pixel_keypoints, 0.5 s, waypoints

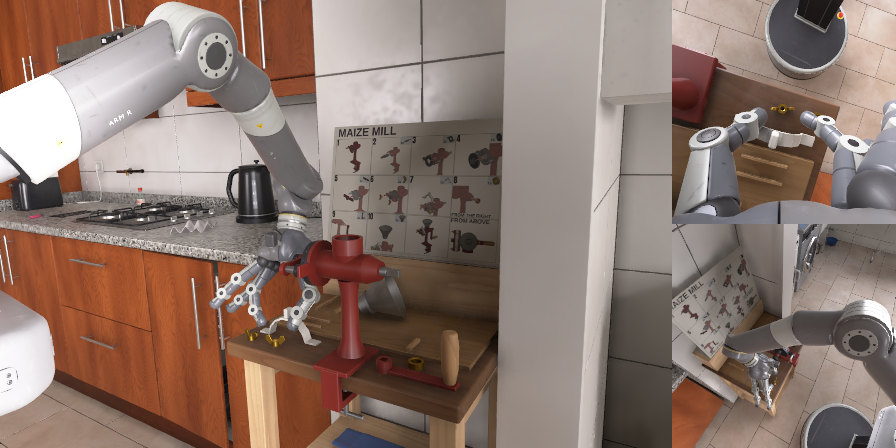R -115 183 928, -13 97 -23, -94 -5 32, 45, tips 0 -35 176, 30 124 157, 0 33 178, -30 122 159. Base. Camera 389, -4 -98 -18

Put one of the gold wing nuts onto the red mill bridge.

R448569490453662485422656485t500500500i500500500m500500500r500503497 B500500500
